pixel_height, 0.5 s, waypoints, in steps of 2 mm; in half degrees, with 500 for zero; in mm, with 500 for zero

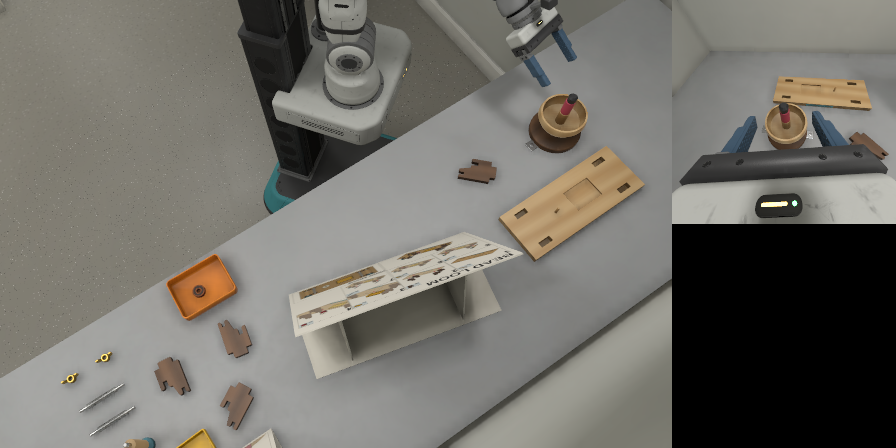R 416 1026 766, 58 57 -58, -71 0 -70, 80. Camera 2078, -5 93 38, 100 6 0

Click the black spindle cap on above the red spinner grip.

R551059532500500501500
